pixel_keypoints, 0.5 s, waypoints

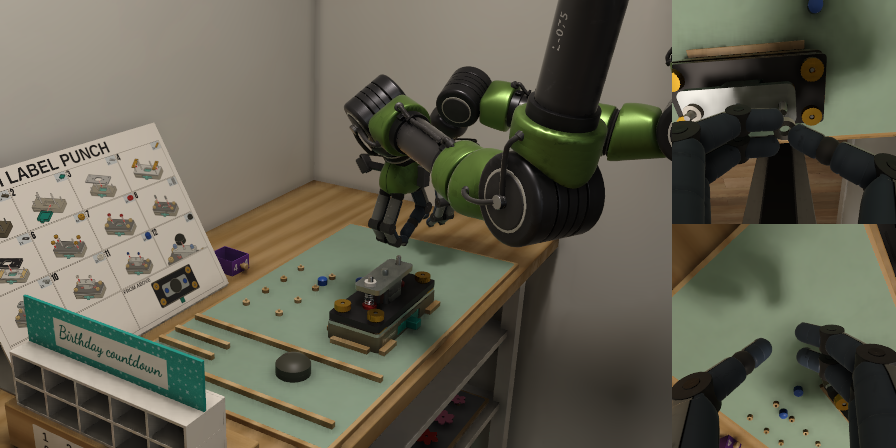R 166 -18 1454, -2 93 37, 48 33 -81, 19, tips 0 -19 145, 12 18 146, -12 17 146. L 101 28 1293, -2 93 37, 66 -27 70, 4, tips 0 12 128, 12 -9 130, -12 -10 130. Base. Camera 630, 2 -93 -37

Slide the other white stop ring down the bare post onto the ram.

R597386499586477501600490498t500500500i500500499m500500500 L561432500565534503558540506t500496498i500503498m500501499 B500500500
